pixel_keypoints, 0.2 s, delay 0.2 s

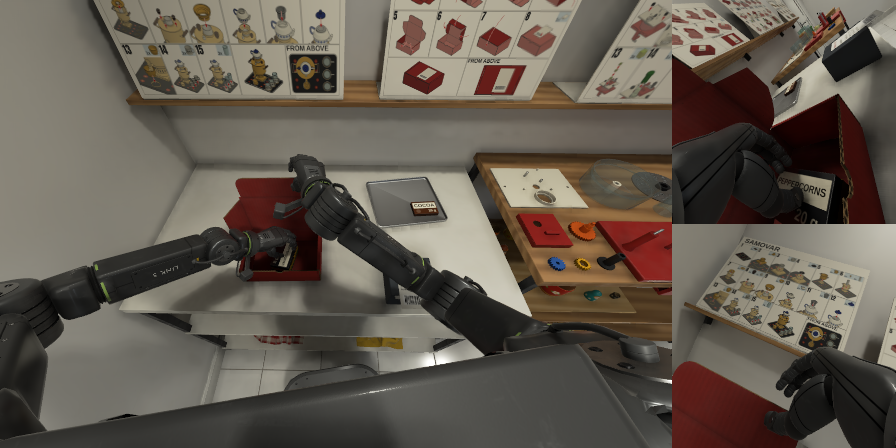R -98 -108 550, -43 3 90, -3 -100 2, 26, tips 13 21 105, 18 58 105, 3 59 105, -11 59 102, -23 61 92. L -143 78 687, 20 45 87, -79 60 -14, 26, tips 13 -20 104, 18 -58 105, 4 -59 105, -10 -60 102, -23 -61 92. Base. Head -8 54. Camera 1443, 0 -59 -81

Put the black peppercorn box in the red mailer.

R470422551454455542455423542t500499501i500500500m500500500l500500500 L432515506443549504457531506t499508502i500500500m500499500l500500500 E501500
